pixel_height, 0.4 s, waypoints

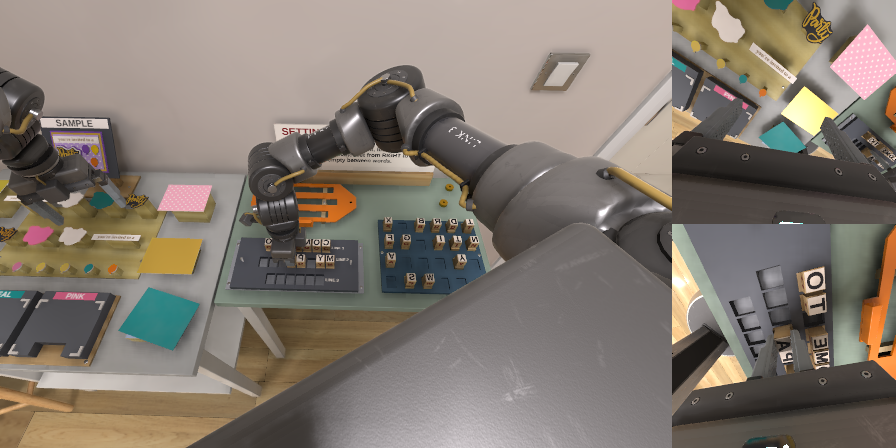R -112 674 364, 0 100 0, 2 0 100, 20. L -517 512 389, 0 100 0, 92 0 39, 110. Base. Head -28 55. Camera 717, 0 82 57, 100 0 0

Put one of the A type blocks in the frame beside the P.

R290258035501500500480 L089209205 B500500500 E501500
